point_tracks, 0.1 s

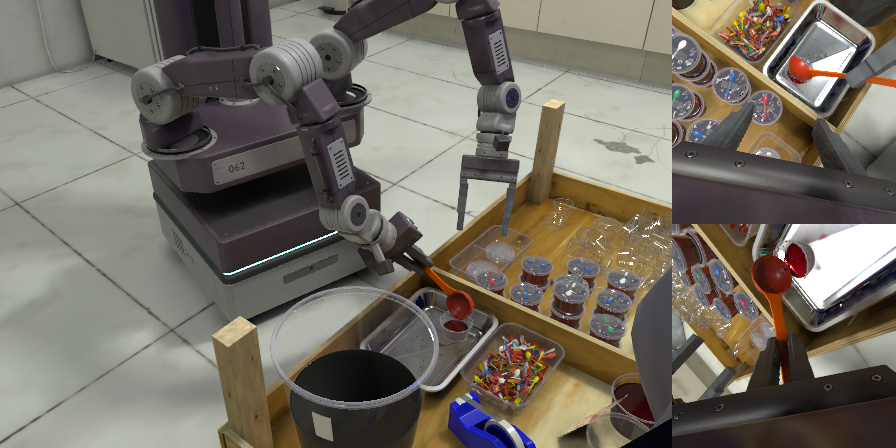R 174 82 1227, 61 39 69, -70 67 24, 13. L 300 7 1253, -10 99 13, -96 -13 26, 77. Camera 903, -3 -84 -55
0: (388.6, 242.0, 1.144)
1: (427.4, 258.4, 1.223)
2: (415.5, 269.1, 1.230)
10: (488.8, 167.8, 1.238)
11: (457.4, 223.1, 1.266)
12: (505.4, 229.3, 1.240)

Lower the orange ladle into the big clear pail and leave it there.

0: (388.5, 242.0, 1.144)
1: (425.0, 260.5, 1.224)
2: (417.7, 267.1, 1.229)
10: (488.7, 167.8, 1.237)
11: (457.4, 223.1, 1.266)
12: (505.4, 229.2, 1.240)
